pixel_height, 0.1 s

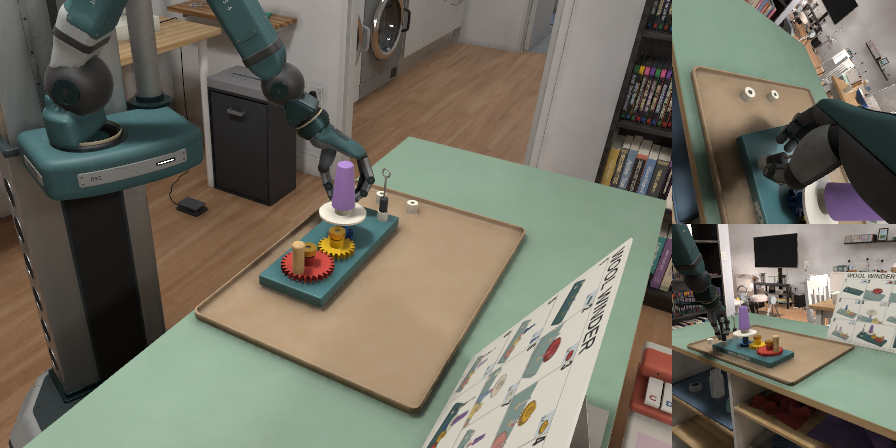R 37 568 1056, 2 99 -14, 100 -1 8, 31, tips 16 25 124, 21 72 125, 3 70 125. Camera 640, 2 52 86, 100 -4 0

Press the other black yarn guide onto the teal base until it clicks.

R343192072500500500498t500500500i501498501m500500500
